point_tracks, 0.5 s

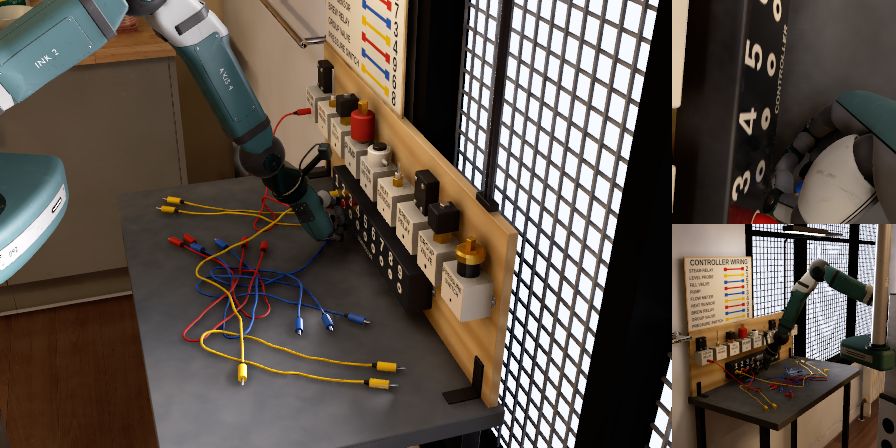R 12 -14 1538, 50 -5 86, 15 99 -3, 0, tips 18 42 106, 19 51 107, 6 43 72. Base. Camera 808, 0 -87 -50
0: (307.1, 218.2, 1.434)
1: (340.7, 209.9, 1.538)
2: (342.3, 220.6, 1.537)
3: (0.018, 0.042, 0.106)
4: (0.019, 0.051, 0.107)
5: (0.006, 0.043, 0.072)
base: (0.000, 0.000, 0.000)

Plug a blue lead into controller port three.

0: (301.4, 218.1, 1.424)
1: (335.1, 207.1, 1.528)
2: (337.7, 223.8, 1.527)
3: (0.018, 0.029, 0.107)
4: (0.018, 0.065, 0.108)
5: (0.006, 0.043, 0.074)
